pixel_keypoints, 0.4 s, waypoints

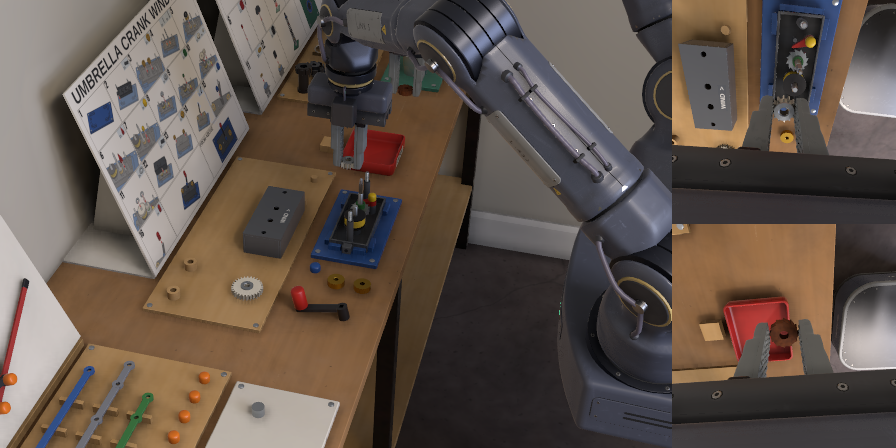R 114 -225 1827, -2 80 60, 96 17 -20, 26. L 18 -96 1615, -2 81 59, 97 16 -19, 19. Base. Camera 1010, 1 -81 -59

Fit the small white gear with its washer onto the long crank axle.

R572193500558291499579295500 L527280508535391508515386507 B500500500
